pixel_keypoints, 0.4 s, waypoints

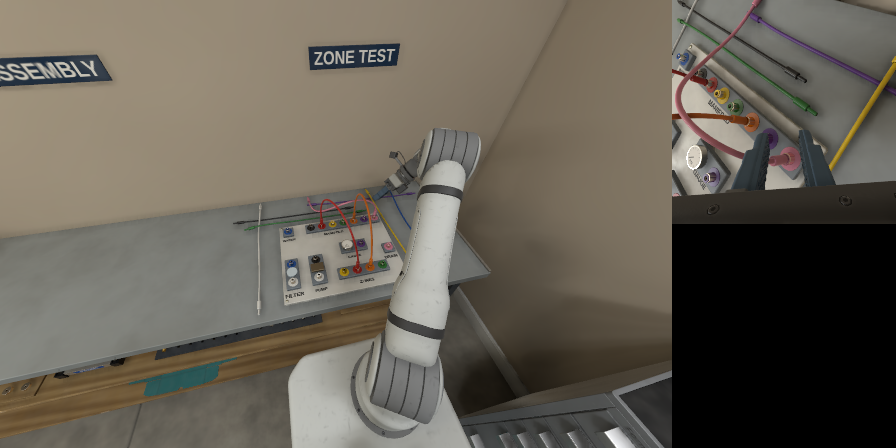R 168 -109 898, -65 54 54, 51 -23 83, 27. Base. Head -13 46. Camera 675, 0 -70 -72

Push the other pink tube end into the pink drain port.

R551424504526450521535455507 B500500500
